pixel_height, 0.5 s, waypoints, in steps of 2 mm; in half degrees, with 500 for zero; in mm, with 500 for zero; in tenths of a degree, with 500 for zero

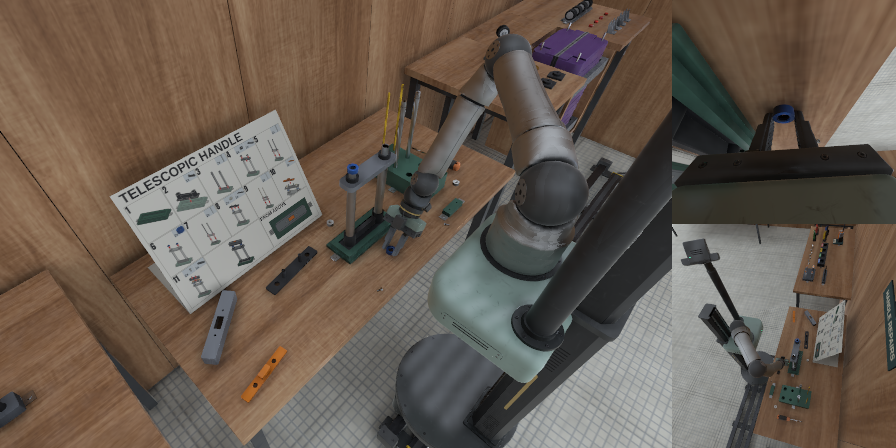R 167 936 751, -37 85 -38, 72 0 -69, 27. Base. Camera 1633, 0 74 67, 100 0 0

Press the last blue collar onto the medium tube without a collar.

R397234373500500500473 B500500500
